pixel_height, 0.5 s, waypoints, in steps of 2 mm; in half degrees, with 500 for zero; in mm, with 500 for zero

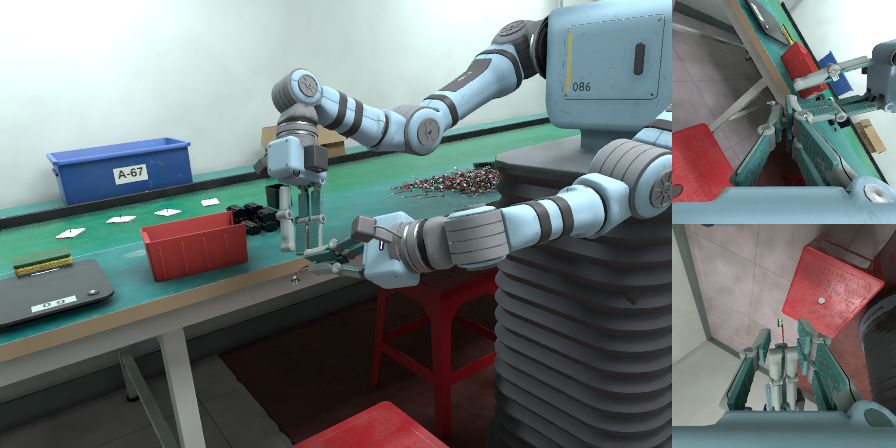R -74 233 711, -5 89 -45, 58 39 71, 34. L -41 254 668, -79 28 54, 18 -74 64, 3. Camera 1068, -2 29 96, 100 8 0

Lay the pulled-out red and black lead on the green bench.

R297261404500500500484 L321262407500500500497
